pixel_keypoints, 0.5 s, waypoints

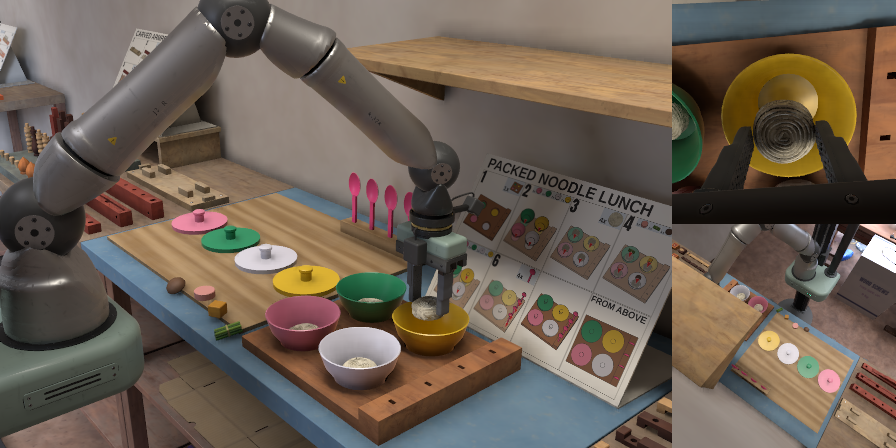R 149 122 1215, 1 93 36, 62 28 -73, 52. Base. Camera 650, -2 -93 -36

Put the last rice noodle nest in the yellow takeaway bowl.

R595526504578617502608640505
